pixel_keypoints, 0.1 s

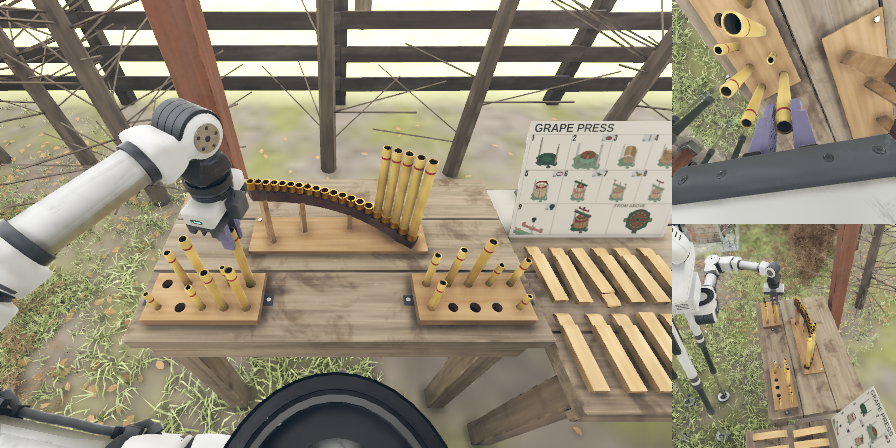R -188 26 568, 0 65 76, 24 -74 63, 17. Base. Head 0 49. Camera 630, 0 -66 -75

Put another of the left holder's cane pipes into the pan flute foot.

R388418472403503486407491467
